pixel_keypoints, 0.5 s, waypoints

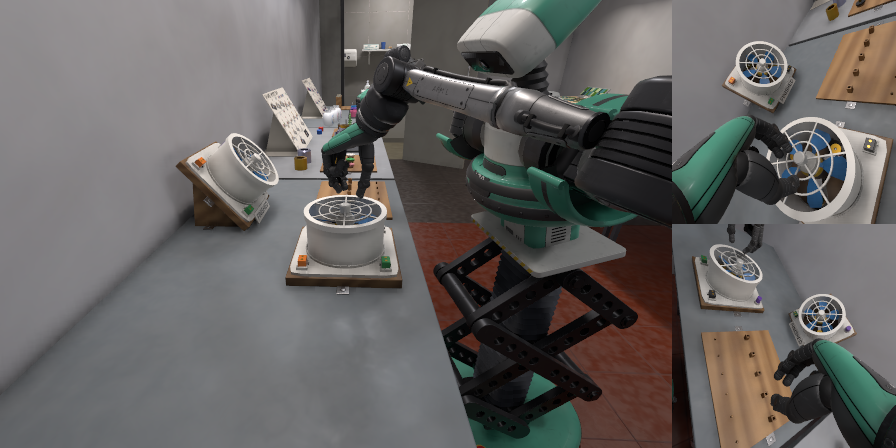R 112 -284 1010, 0 91 42, -76 28 -58, 17, tips 15 31 125, 24 63 126, 7 63 125, -10 40 66, -21 39 59. L 28 -70 652, 1 89 45, 75 29 -60, 30, tips 15 -24 125, 24 -69 125, 6 -69 125, -10 -40 65, -22 -39 60. Camera 1237, -1 -90 -43

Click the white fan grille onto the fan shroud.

R538292499539356496533358502t500499500m500500500r500500500l500501499 L548327324560447332531435349t500505500i500496500m500495500r500500500l501500499
